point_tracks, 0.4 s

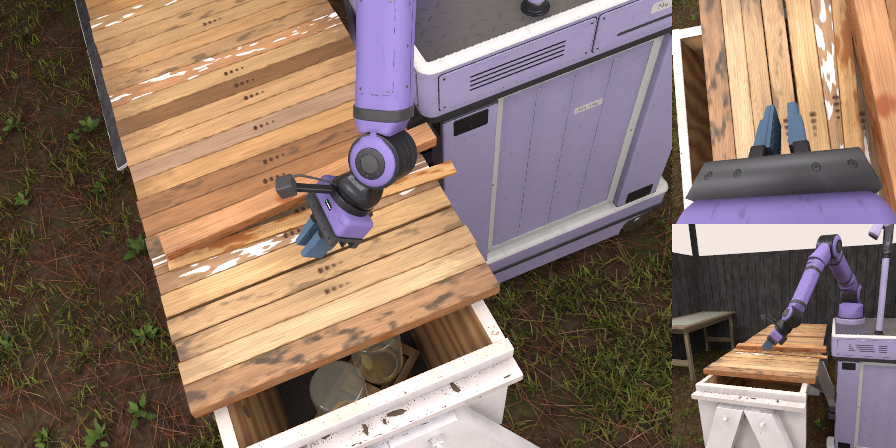R -35 31 1066, -53 65 55, -37 -76 53, 12. Camera 1281, -14 -56 -82
0: (354.8, 189.8, 1.000)
1: (315.4, 251.9, 1.058)
2: (307.7, 235.3, 1.075)

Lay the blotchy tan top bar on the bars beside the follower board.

0: (373.9, 249.4, 0.961)
1: (330.9, 308.1, 1.021)
2: (326.0, 296.8, 1.032)
